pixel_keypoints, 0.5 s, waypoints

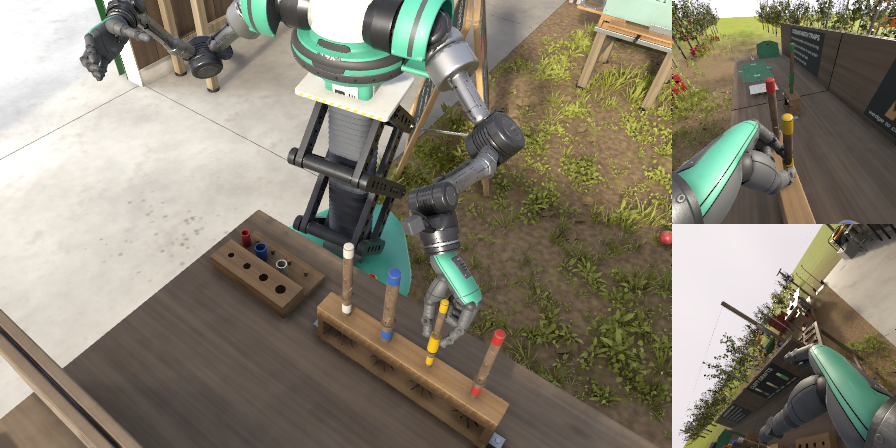R -428 -346 1051, 66 52 -54, -75 54 -39, 96, tips 15 -12 123, 21 106 124, 4 106 125, -13 107 122, -28 104 102. L 166 182 870, -35 89 31, -79 -45 42, 5, tips 16 -33 125, 15 -62 126, 6 -44 69, -10 -41 62, -21 -40 56. Base. Camera 953, 0 -69 -73

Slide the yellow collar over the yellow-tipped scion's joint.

R260210500 L630570503594659502605669504t500496499i501505499m500500501r500500500l500500500 B500500500
